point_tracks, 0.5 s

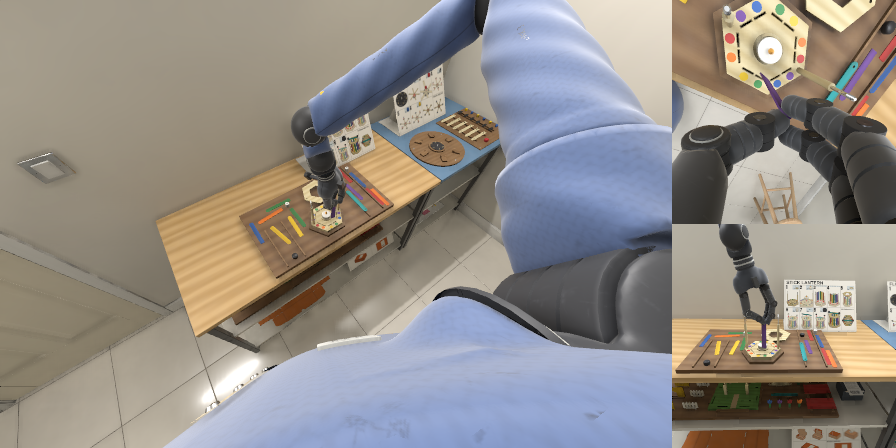R -2 -90 886, 15 34 93, 40 -88 26, 0, tips 0 -6 176, 15 7 178, -15 5 177. Base. Head -20 55. Camera 876, 0 -57 -82
0: (328.9, 183.1, 0.774)
1: (333.5, 201.4, 0.883)
2: (335.7, 196.8, 0.888)
3: (0.000, -0.006, 0.176)
4: (0.015, 0.007, 0.178)
5: (-0.015, 0.005, 0.177)
base: (0.000, 0.000, 0.000)
head: (-0.346, 0.962)

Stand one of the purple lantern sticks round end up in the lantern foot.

0: (329.1, 175.8, 0.750)
1: (330.9, 194.0, 0.862)
2: (336.1, 192.5, 0.862)
3: (0.000, 0.003, 0.172)
4: (0.015, -0.001, 0.174)
5: (-0.015, -0.002, 0.174)
head: (-0.344, 0.961)
